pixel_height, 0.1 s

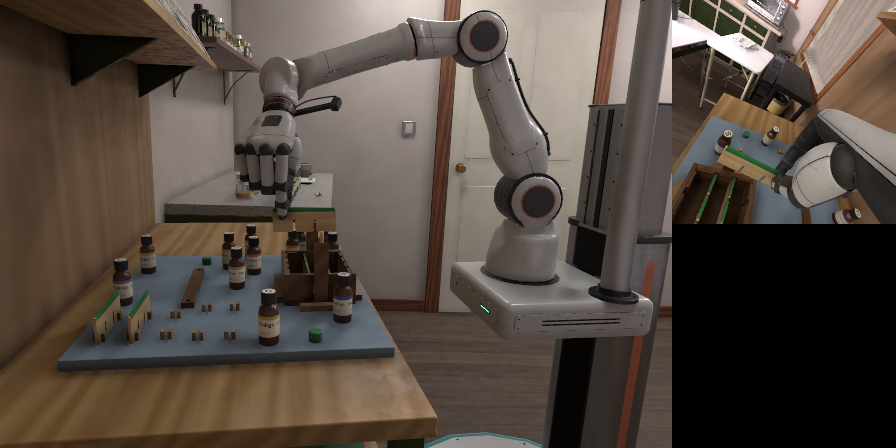R -97 165 909, 5 100 -7, -14 -6 -99, 0, tips 21 57 176, 24 76 178, 9 64 89, -14 61 80, -31 59 72. Base. Camera 365, 1 21 98, 100 -2 0

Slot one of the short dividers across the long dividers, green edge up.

R293230154499480496501t502516495i502485494m500499501r500500500l501500500 B500500500
